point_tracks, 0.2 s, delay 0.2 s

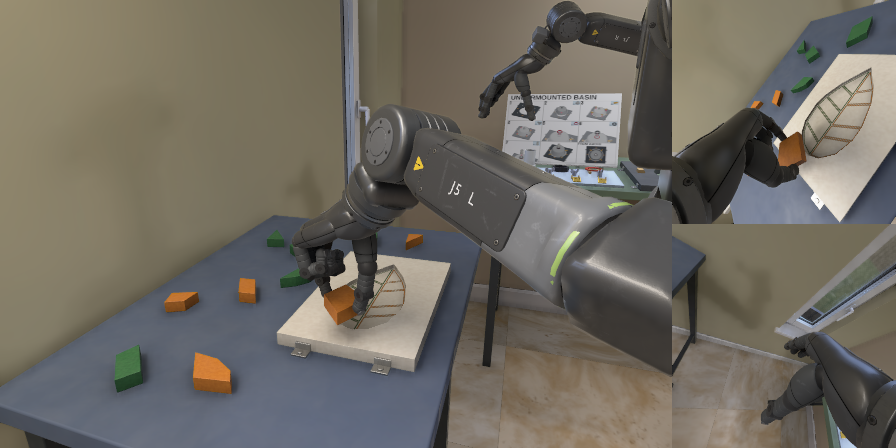R 404 -260 1107, 3 94 33, -76 -19 62, 96, tips 15 -12 123, 21 106 124, 4 106 125, -13 107 122, -28 104 102. L 6 86 571, 1 94 34, 71 23 -66, 26, tips 15 -17 125, 15 -72 125, 6 -45 63, -10 -42 57, -22 -41 52. Camera 1201, -3 -94 -33
0: (510.2, 59.7, 1.067)
1: (530.4, 114.5, 1.071)
2: (482.0, 112.2, 1.143)
3: (0.015, -0.012, 0.123)
4: (0.021, 0.106, 0.124)
5: (0.004, 0.106, 0.125)
6: (-0.013, 0.107, 0.122)
7: (-0.028, 0.104, 0.102)
10: (339.3, 199.2, 0.530)
11: (353.7, 299.7, 0.555)
12: (326.6, 287.1, 0.586)
13: (0.015, -0.017, 0.125)
14: (0.015, -0.072, 0.125)
15: (0.006, -0.045, 0.063)
16: (-0.010, -0.042, 0.057)
17: (-0.022, -0.041, 0.052)

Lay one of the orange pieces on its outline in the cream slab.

0: (510.4, 59.7, 1.067)
1: (530.4, 114.6, 1.071)
2: (482.1, 112.1, 1.143)
10: (367.9, 187.7, 0.580)
11: (373.4, 279.5, 0.608)
12: (361.8, 270.2, 0.634)
13: (0.016, -0.026, 0.123)
14: (0.016, -0.063, 0.123)
15: (0.007, -0.045, 0.063)
17: (-0.022, -0.042, 0.051)
